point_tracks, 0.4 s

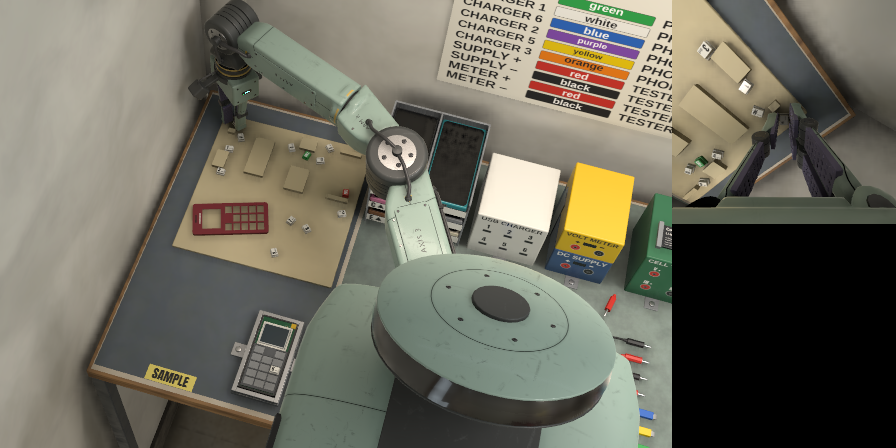R -182 -197 1848, -5 51 86, -53 -74 41, 13. Base. Camera 1525, 5 -51 -86
0: (233.7, 74.6, 1.745)
1: (240.4, 122.4, 1.841)
2: (231.5, 109.7, 1.855)
base: (0.000, 0.000, 0.000)

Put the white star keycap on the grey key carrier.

0: (233.7, 74.5, 1.745)
1: (239.7, 121.5, 1.842)
2: (232.1, 110.6, 1.854)
